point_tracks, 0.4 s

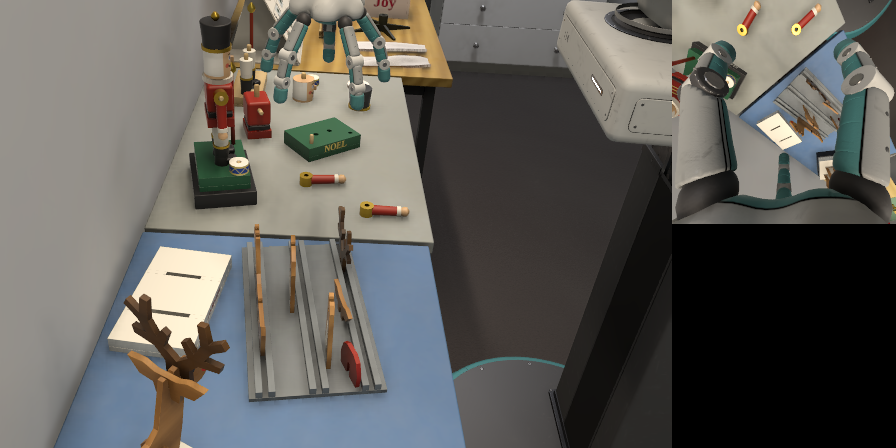R -17 -210 956, -6 82 57, -8 56 -82, 158, tips 0 -88 147, 85 -28 146, 51 70 147, -51 70 147, -85 -28 146. Base. Camera 637, 6 -82 -57
0: (327.1, -11.1, 0.887)
1: (327.9, 52.6, 1.029)
2: (316.6, 101.0, 0.883)
3: (0.000, -0.088, 0.147)
4: (0.085, -0.028, 0.146)
5: (0.051, 0.070, 0.147)
6: (-0.051, 0.070, 0.147)
7: (-0.085, -0.028, 0.146)
base: (0.000, 0.000, 0.000)

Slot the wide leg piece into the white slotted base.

0: (327.2, -11.1, 0.888)
1: (326.3, 59.7, 1.005)
2: (318.7, 91.9, 0.907)
3: (0.000, -0.045, 0.153)
4: (0.081, -0.027, 0.146)
5: (0.036, 0.049, 0.153)
6: (-0.036, 0.049, 0.153)
7: (-0.081, -0.027, 0.146)
